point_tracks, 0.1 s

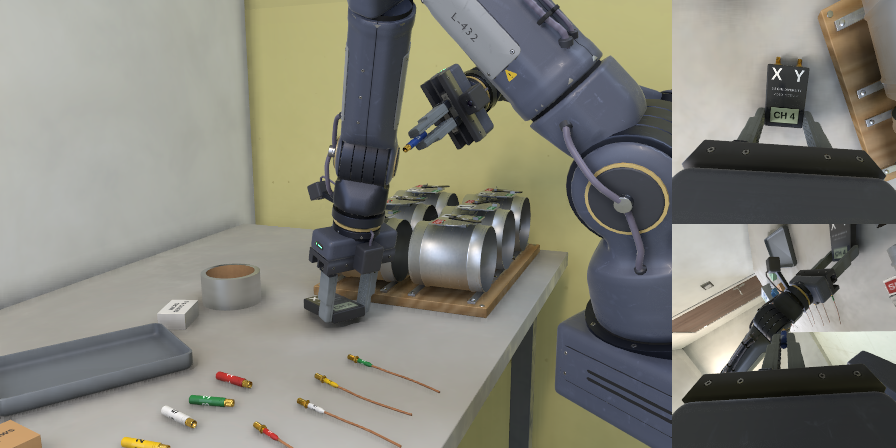R 119 -122 946, -62 52 -58, 53 83 18, 9. L 13 116 956, -12 90 41, 83 -14 54, 53. Camera 342, -3 -98 -21
0: (465.1, 98.9, 1.016)
1: (415.8, 126.4, 0.943)
2: (426.2, 143.9, 0.948)
10: (355.1, 228.9, 0.906)
11: (365.0, 300.7, 0.976)
12: (322.1, 311.3, 0.936)

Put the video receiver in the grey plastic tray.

0: (465.7, 98.6, 1.015)
1: (417.9, 128.7, 0.943)
2: (424.8, 141.2, 0.948)
10: (353.9, 211.3, 0.899)
11: (360.6, 284.2, 0.968)
12: (326.1, 295.4, 0.929)
